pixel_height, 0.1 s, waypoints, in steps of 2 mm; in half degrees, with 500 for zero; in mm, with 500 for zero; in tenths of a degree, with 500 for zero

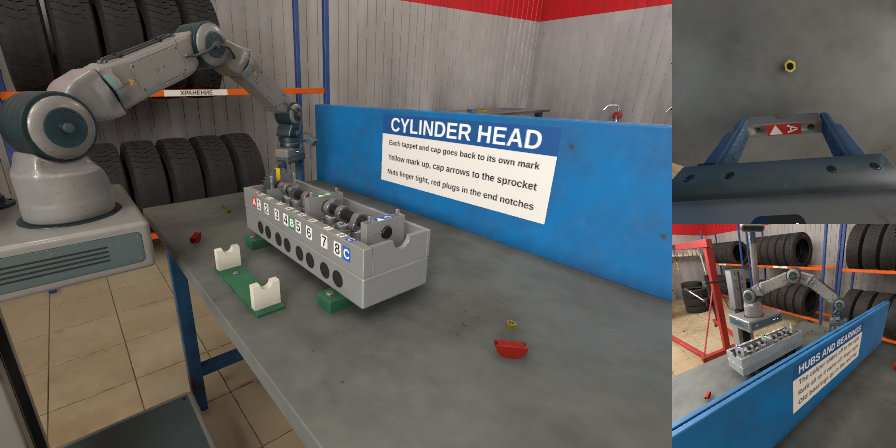R -149 305 1239, 0 100 1, -41 1 -91, 83. Base. Camera 1156, 0 34 94, 100 1 0

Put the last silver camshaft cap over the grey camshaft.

R291169456500429500490 B500500500
